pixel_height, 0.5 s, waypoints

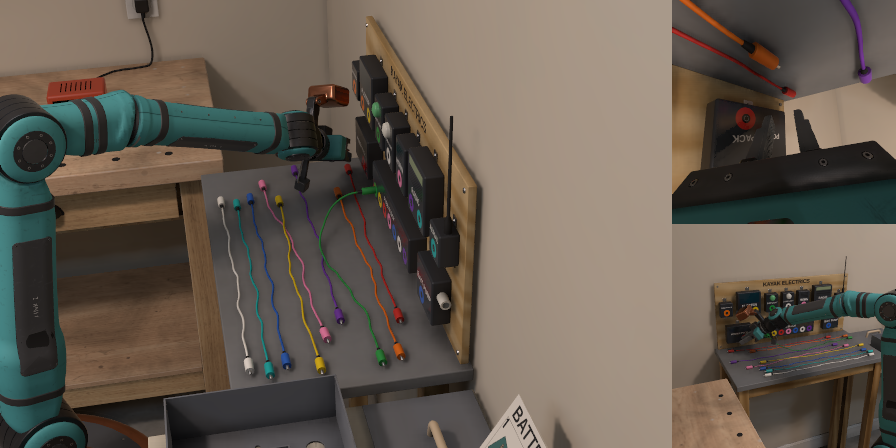R -25 1017 1932, 37 59 72, -92 15 35, 28. Camera 1088, -2 52 85, 100 3 0

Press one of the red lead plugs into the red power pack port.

R343163038506488496500
